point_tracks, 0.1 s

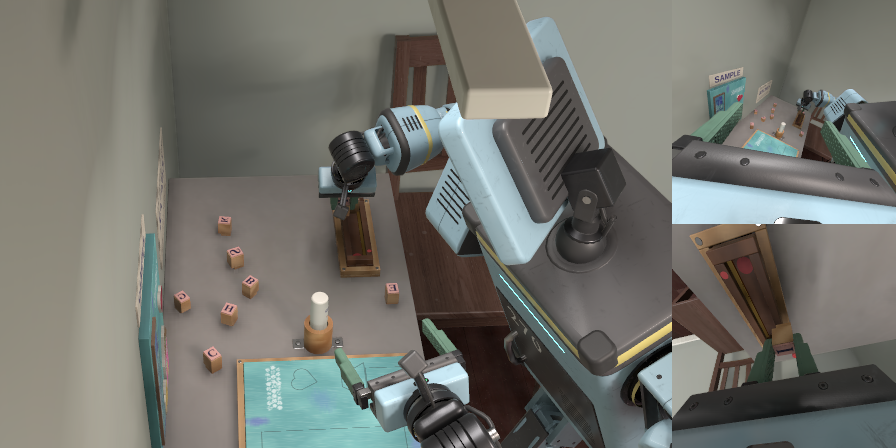R 15 -43 2200, -7 42 91, -100 2 -9, 26. L 63 152 1354, -37 -49 79, 93 -28 25, 110. Base. Camera 1550, 4 -74 -67
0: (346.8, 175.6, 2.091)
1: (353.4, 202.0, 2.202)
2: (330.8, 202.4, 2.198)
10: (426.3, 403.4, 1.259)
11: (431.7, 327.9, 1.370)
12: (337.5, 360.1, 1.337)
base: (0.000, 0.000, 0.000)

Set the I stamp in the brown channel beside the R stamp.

0: (360.1, 171.8, 2.107)
1: (364.0, 198.0, 2.217)
2: (346.1, 198.4, 2.214)
10: (425.9, 403.8, 1.259)
11: (431.3, 328.2, 1.370)
12: (337.2, 360.6, 1.338)
